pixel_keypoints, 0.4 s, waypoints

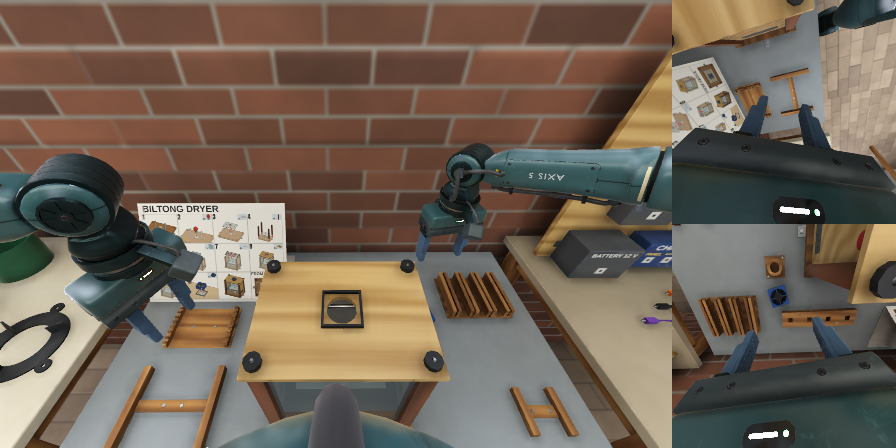R 226 61 583, 0 77 64, -98 12 -15, 76. L -237 132 381, 1 76 65, -45 58 -68, 44. Base. Head 0 40. Camera 710, 0 -77 -64

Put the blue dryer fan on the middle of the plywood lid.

R606530641611576625576587623 L272543530308657519327599529 B500500500 E500500
